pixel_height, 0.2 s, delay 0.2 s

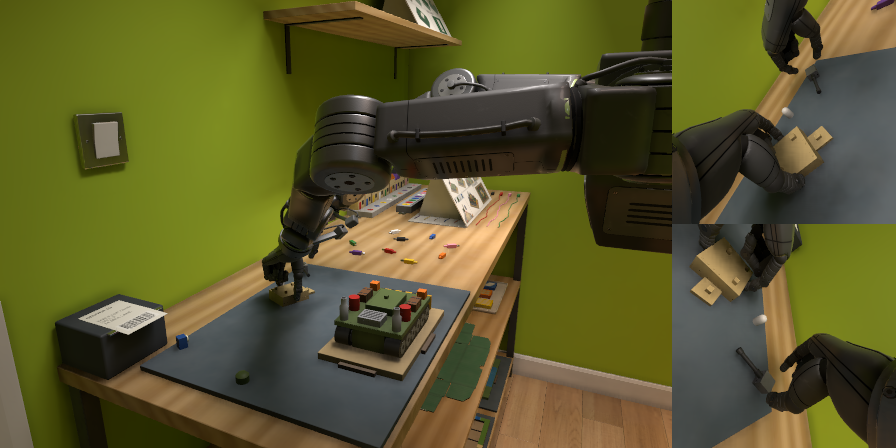R -86 365 1038, -10 94 33, -96 0 -29, 19, tips 12 17 104, 13 61 106, 6 36 62, -8 34 55, -18 34 49. L -103 382 880, 0 100 0, 62 0 -79, 31, tips 13 -10 104, 13 -69 105, 6 -37 60, -9 -34 54, -18 -33 48. Base. Camera 411, 0 27 96, 100 2 0

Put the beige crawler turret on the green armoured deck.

R301255046500500500501t500500500i500500500m500500500r500500500l500500500 L315277075500485500485t501482498i502518498m500500495r500500497l500500497 B500500500
